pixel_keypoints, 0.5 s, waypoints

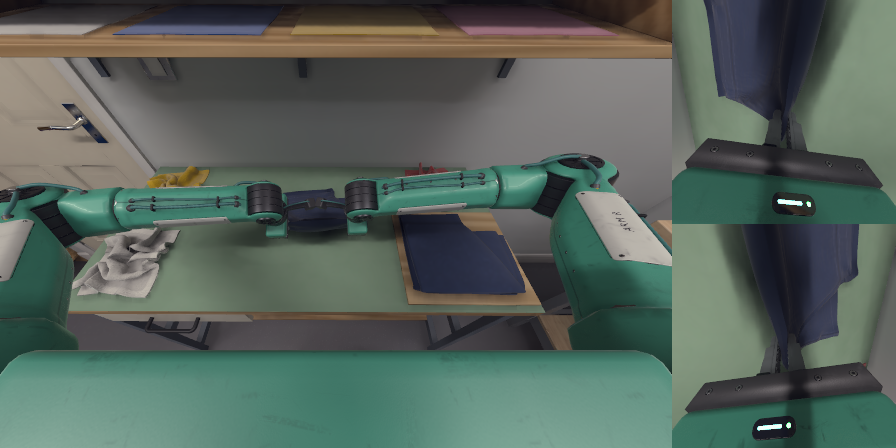R 51 -5 681, -2 23 97, -3 -97 23, 11. L -153 3 678, -1 23 97, 4 97 -23, 8. Base. Head 0 52. Camera 1425, 0 -61 -79

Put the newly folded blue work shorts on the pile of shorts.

R548401303537409348537396328 L449404309459410352458398333 B500500500
